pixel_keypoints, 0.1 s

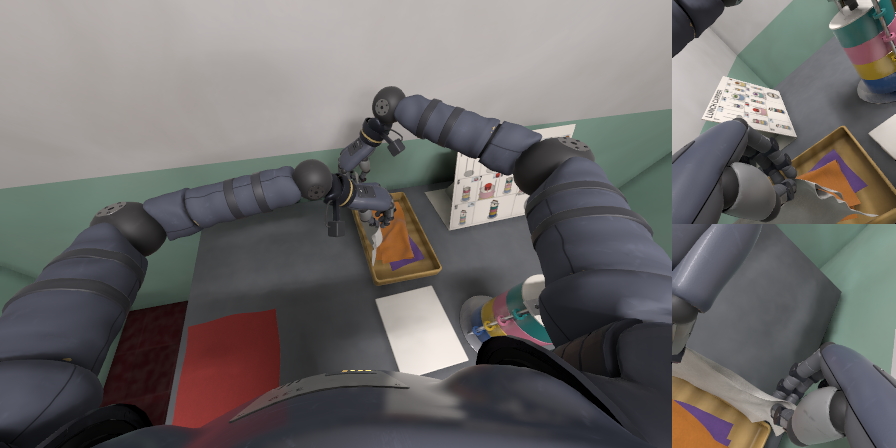R 65 -119 652, 23 49 84, -95 29 10, 0, tips 15 42 122, 21 55 125, 5 56 124, -12 52 122, -28 54 109. L 105 -1 555, 24 50 83, -95 29 9, 0, tips 15 -43 122, 21 -56 125, 4 -57 124, -13 -53 122, -28 -55 109. Base. Head -9 54. Camera 667, 0 -58 -81

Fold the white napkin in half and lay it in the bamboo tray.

R500394494512439495506442495t501512495i499493497m500498499r500500500l500500500 L520457492523503493531500493t502490496i499508497m500503499r500500500l500500500 E500499
